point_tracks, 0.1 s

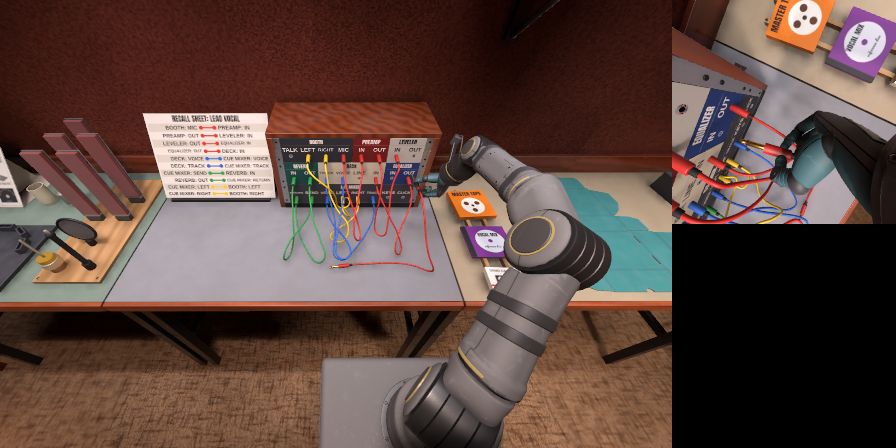R 233 -106 781, -78 0 62, 50 59 63, 2, tips 12 28 90, 15 47 91, 5 38 53. Base. Head 0 49. Camera 710, 0 -66 -75
0: (457.2, 183.6, 0.706)
1: (412.6, 184.6, 0.774)
2: (414.8, 189.6, 0.788)
3: (0.012, 0.028, 0.090)
4: (0.015, 0.047, 0.091)
5: (0.005, 0.038, 0.053)
base: (0.000, 0.000, 0.000)
head: (-0.001, 0.851)

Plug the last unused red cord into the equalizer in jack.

0: (437.6, 190.9, 0.754)
1: (397.5, 191.3, 0.823)
2: (399.7, 195.6, 0.836)
3: (0.015, 0.039, 0.085)
4: (0.017, 0.036, 0.085)
